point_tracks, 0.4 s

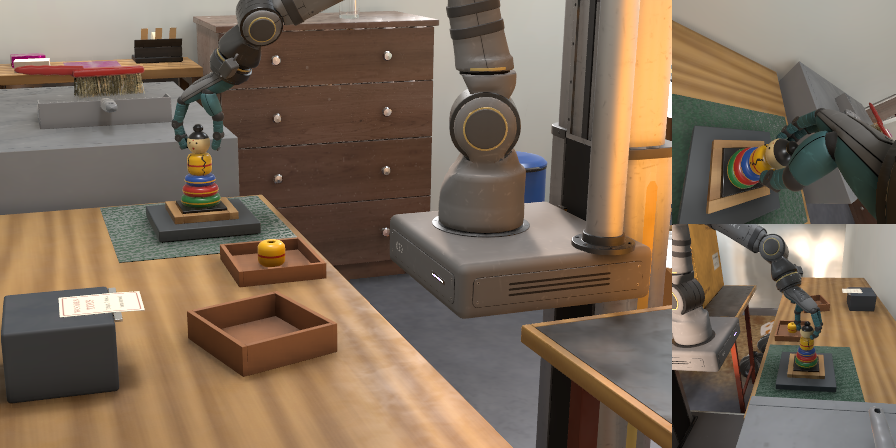R -210 -127 1601, 2 97 26, -90 -9 42, 42, tips 13 12 105, 20 66 106, 5 67 105. Base. Camera 449, 0 -96 -27
0: (195.1, 63.1, 1.569)
1: (216.5, 142.2, 1.588)
2: (182.7, 139.8, 1.613)
3: (0.013, 0.012, 0.105)
4: (0.020, 0.066, 0.106)
5: (0.005, 0.067, 0.105)
base: (0.000, 0.000, 0.000)

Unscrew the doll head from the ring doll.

0: (194.2, 61.1, 1.568)
1: (198.2, 142.7, 1.572)
2: (197.2, 135.1, 1.630)
